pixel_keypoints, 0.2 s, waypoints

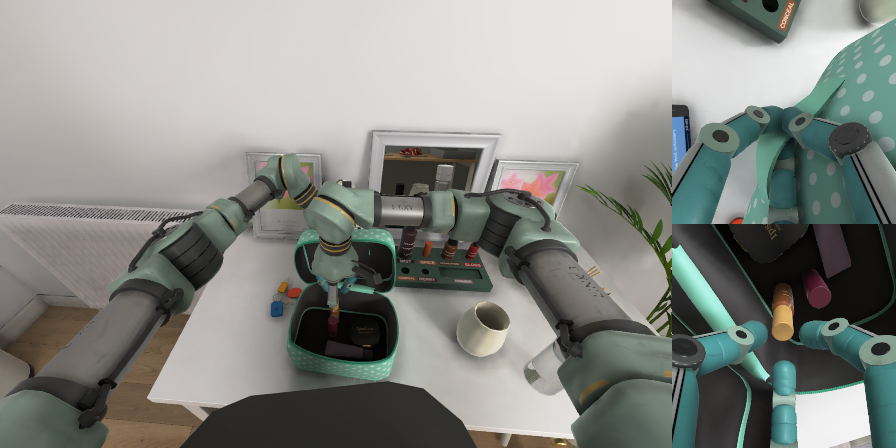R -2 153 593, 0 75 66, -92 26 -30, 26, tips 0 -22 147, 18 10 147, -18 10 146. L 33 47 678, 62 69 37, 60 -12 -79, 0, tips 0 5 148, 5 -4 148, -9 -7 149. Base. Camera 1390, 0 -75 -66

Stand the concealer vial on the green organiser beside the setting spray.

R498551515509597515487608512t500500500i501500500m500500500 L482477500520524474504527525t500470479i465521467m536522468 B500500500
